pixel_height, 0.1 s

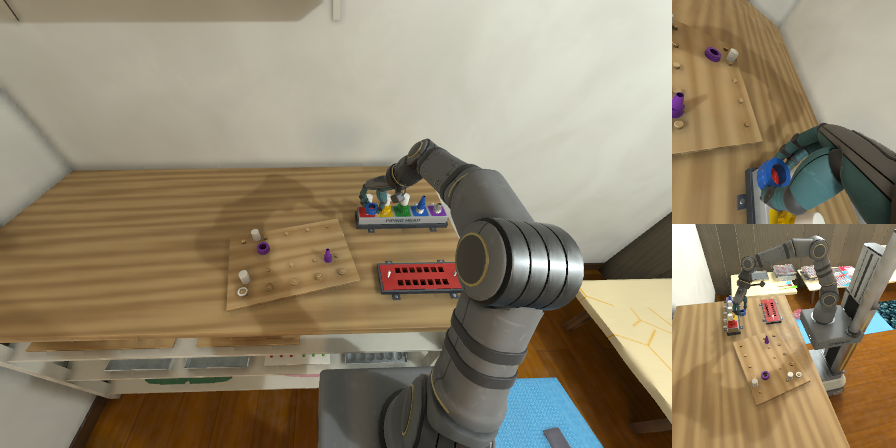R 102 465 520, 0 100 0, -74 0 67, 26, tips 13 20 104, 20 59 105, 5 58 105. Base. Camera 583, 0 72 70, 100 0 0

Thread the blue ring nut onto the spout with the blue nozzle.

R397196132500493500485t503524492i498487496m500489496 B500500500
